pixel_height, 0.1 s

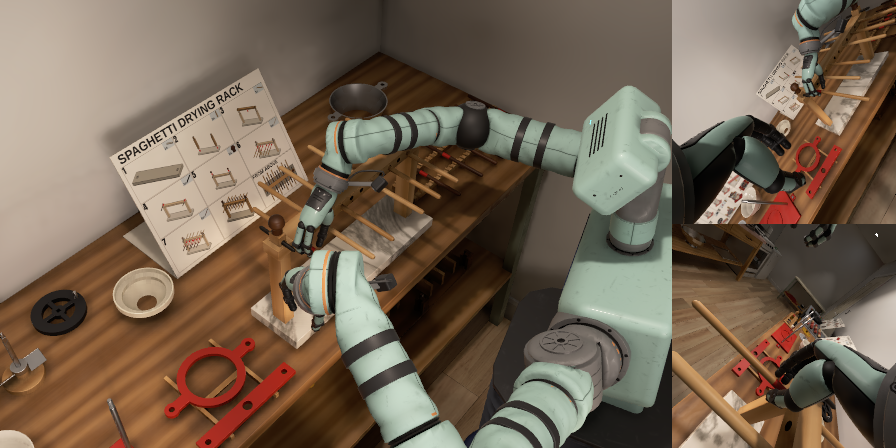R -35 1003 916, -6 100 -8, -63 -10 -77, 18, tips 12 24 105, 17 55 106, 4 55 105. L -38 864 658, 0 100 0, 56 0 -83, 35, tips 12 -16 105, 18 -63 105, 4 -63 105. Base. Camera 1250, 0 72 70, 100 -1 0

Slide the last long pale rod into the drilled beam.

R315247246500500500501t500500500i500500500m500500500 L306312386500500500499t500501500i500499500m499500501 B500500500
